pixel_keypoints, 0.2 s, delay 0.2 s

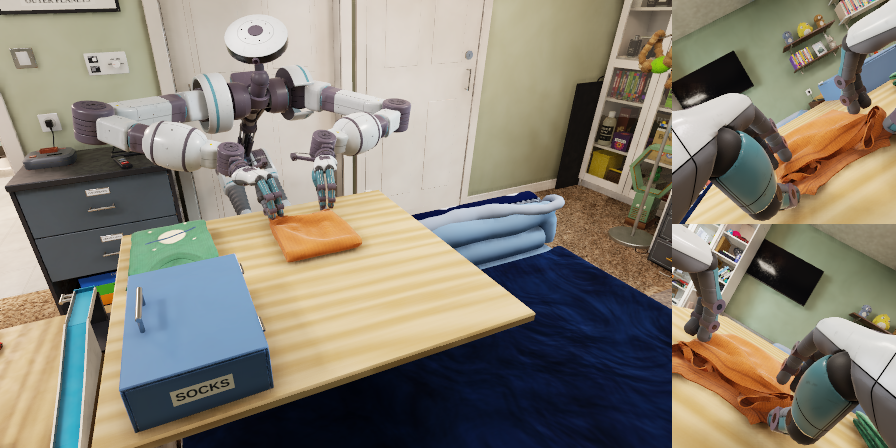R -175 -29 1161, 39 92 -7, 40 -23 -89, 34, tips 22 31 153, 30 85 155, 6 85 154. L -34 -60 1219, 6 98 -16, -15 17 97, 31, tips 21 -31 153, 30 -83 155, 6 -81 154. Base. Camera 1407, -2 -89 -46

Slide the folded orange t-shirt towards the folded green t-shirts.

R422420486433482508440479502t500499500i500500500m500501500 L486406486485467509489466501t500501500i500497499m500495501 B500500500
